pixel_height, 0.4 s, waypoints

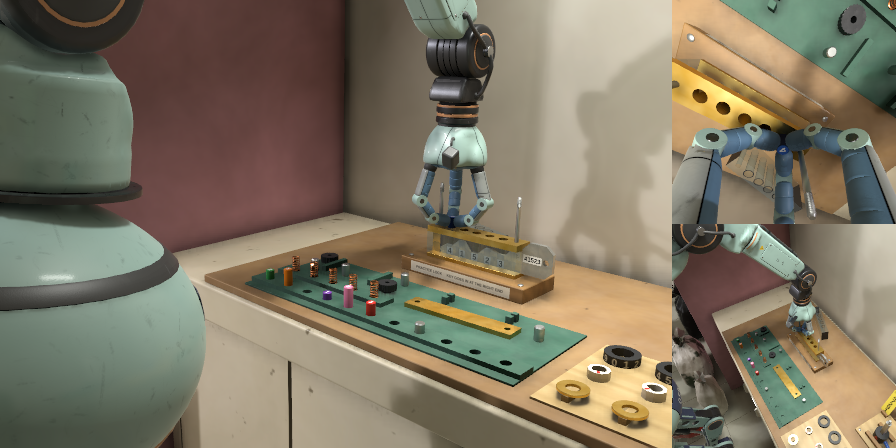R 173 269 995, 0 100 -1, -72 0 69, 8, tips 0 -13 132, 10 5 132, -10 6 132. Base. Camera 341, 0 26 97, 100 -1 0

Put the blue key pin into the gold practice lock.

R451206100500494500522t500486500i512508500m488507500 B500500500
